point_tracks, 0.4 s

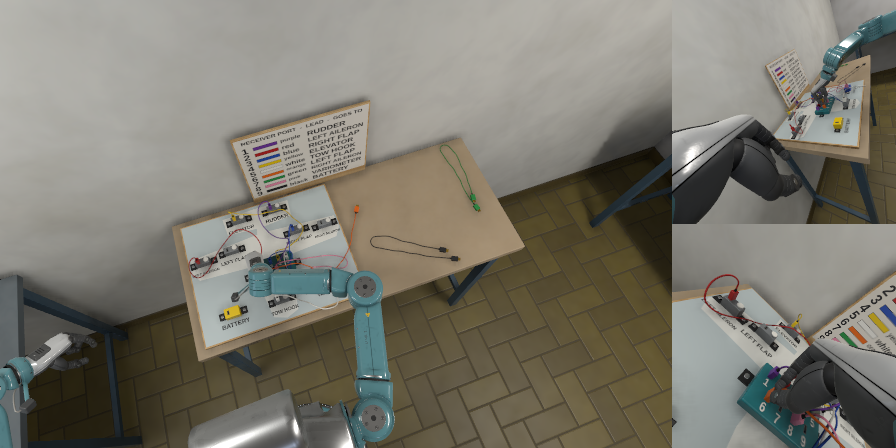R -248 154 1358, 2 43 90, -34 -85 41, 0, tips 15 38 124, 16 55 125, 7 44 72. L -638 330 1089, 32 35 88, -35 91 -23, 14, tips 15 -26 124, 15 -68 126, 7 -43 74. Base. Camera 1356, -2 -43 -90
0: (250.4, 258.0, 1.249)
1: (258.5, 273.9, 1.354)
2: (256.9, 268.3, 1.362)
3: (0.015, 0.038, 0.124)
4: (0.016, 0.055, 0.125)
5: (0.007, 0.044, 0.072)
10: (43.4, 347.3, 0.984)
11: (83.5, 358.0, 1.085)
12: (89.9, 345.0, 1.093)
13: (0.015, -0.026, 0.124)
14: (0.015, -0.068, 0.126)
15: (0.007, -0.043, 0.074)
base: (0.000, 0.000, 0.000)

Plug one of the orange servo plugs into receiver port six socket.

0: (250.2, 257.7, 1.248)
1: (258.7, 274.6, 1.351)
2: (256.6, 267.2, 1.362)
3: (0.015, 0.029, 0.125)
4: (0.015, 0.065, 0.126)
5: (0.007, 0.044, 0.074)
10: (39.8, 344.8, 0.976)
11: (84.1, 353.2, 1.078)
12: (88.7, 339.5, 1.085)
13: (0.015, -0.026, 0.125)
